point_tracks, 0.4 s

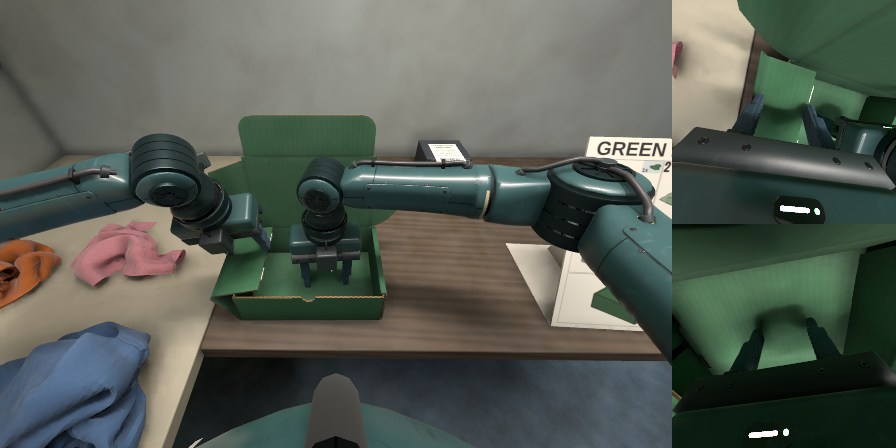R -18 101 528, 0 74 67, 100 -6 6, 60. L -154 37 487, 13 45 89, 99 -14 -7, 55. Base. Head 0 42. Camera 443, 0 -74 -67
0: (324.0, 230.9, 0.447)
1: (304.2, 278.7, 0.526)
2: (346.8, 275.8, 0.531)
10: (209.2, 210.7, 0.381)
11: (266.8, 241.6, 0.485)
12: (224.7, 247.4, 0.490)
base: (0.000, 0.000, 0.000)
head: (0.000, 0.733)

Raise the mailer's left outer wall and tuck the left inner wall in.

0: (323.5, 235.9, 0.455)
1: (304.1, 282.3, 0.533)
2: (346.2, 279.4, 0.538)
10: (194.5, 205.3, 0.379)
11: (267.5, 240.2, 0.471)
12: (212.3, 247.7, 0.489)
head: (0.002, 0.731)
